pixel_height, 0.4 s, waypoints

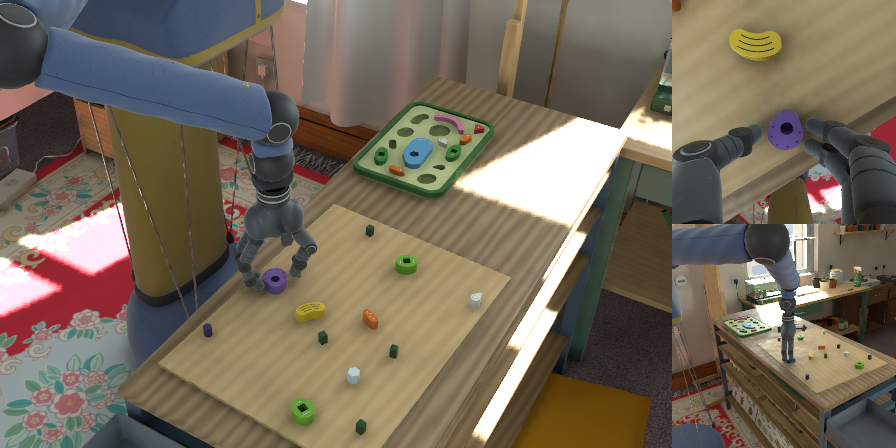R -103 1147 1268, -1 100 0, -95 -1 -31, 55, tips 0 -39 176, 15 38 178, -15 38 178. Base. Camera 1185, 1 63 78, 100 -1 0

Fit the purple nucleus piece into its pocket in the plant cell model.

R275271037500500500488t500507500i500492500m500494500
